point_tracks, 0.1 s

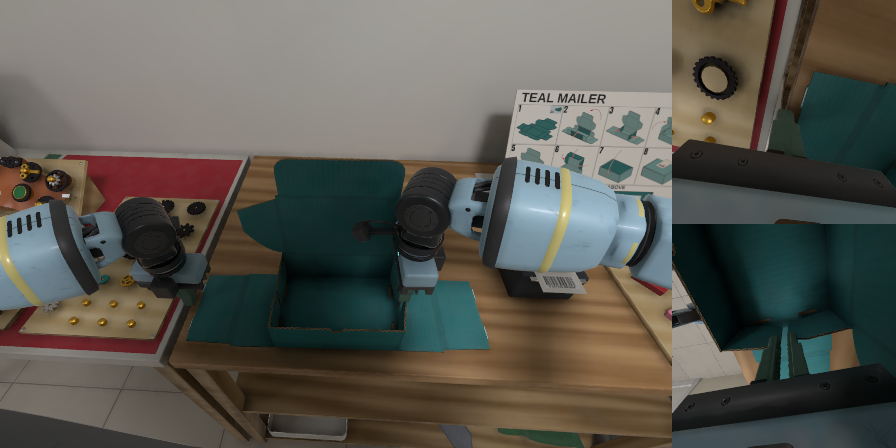R 121 119 553, 0 71 70, 1 -70 71, 11. L -290 148 615, -3 68 73, 100 4 0, 0. Base. Head 9 46. Camera 1357, 0 -69 -72
0: (414.8, 245.2, 0.469)
1: (403.9, 297.2, 0.542)
2: (401.5, 282.4, 0.564)
10: (166.3, 261.6, 0.527)
11: (193.8, 297.8, 0.615)
12: (183.7, 297.4, 0.615)
base: (0.000, 0.000, 0.000)
head: (0.157, 0.805)

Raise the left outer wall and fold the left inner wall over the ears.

0: (413.3, 249.7, 0.477)
1: (402.9, 301.4, 0.549)
2: (400.3, 285.5, 0.573)
10: (171.8, 262.4, 0.531)
11: (198.6, 298.4, 0.618)
12: (188.6, 298.0, 0.619)
